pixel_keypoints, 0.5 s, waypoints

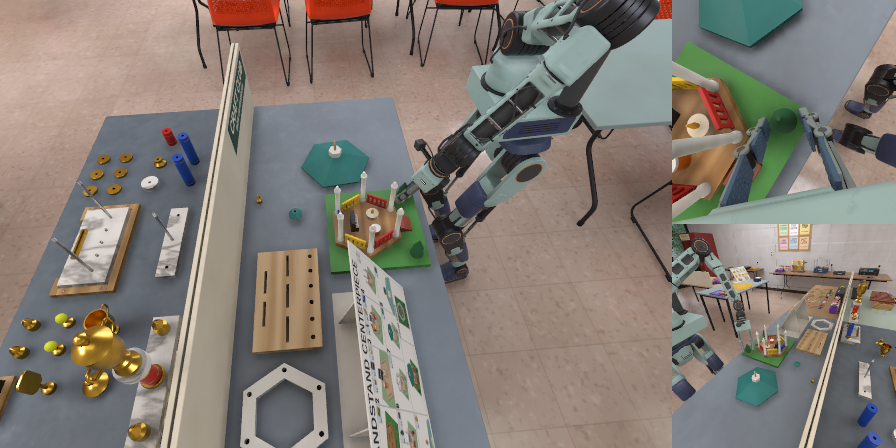R 216 -97 1108, -31 29 90, 65 -63 43, 49. Base. Camera 1659, -2 -58 -82

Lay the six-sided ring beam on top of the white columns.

R591418476563453478576433479 B500500500
